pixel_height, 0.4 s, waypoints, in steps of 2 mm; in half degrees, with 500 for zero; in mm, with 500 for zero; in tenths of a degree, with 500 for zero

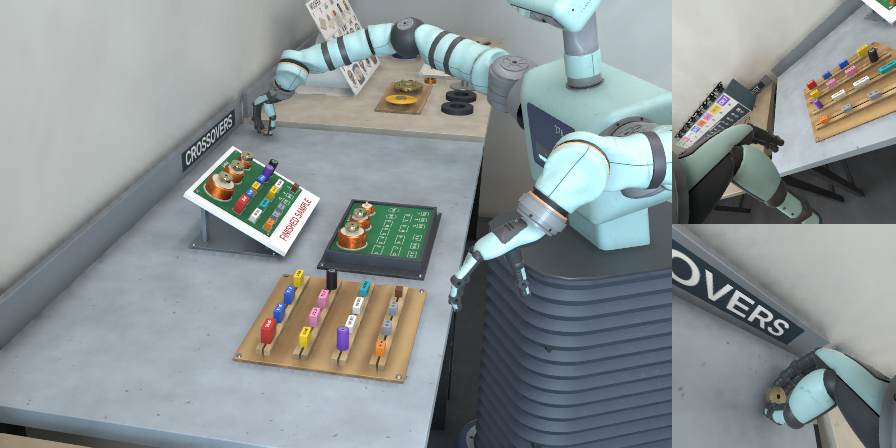R -176 674 2070, 0 100 0, -74 0 68, 19, tips 13 21 104, 18 53 105, 3 53 106. L 208 544 977, 0 100 0, 97 0 25, 81, tips 13 10 103, 18 -89 104, 3 -90 105. Base. Camera 1538, 0 41 91, 100 -1 0

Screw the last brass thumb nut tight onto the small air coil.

R264120445500500500484t501515497i499492498m500495497 L489295497 B500500500
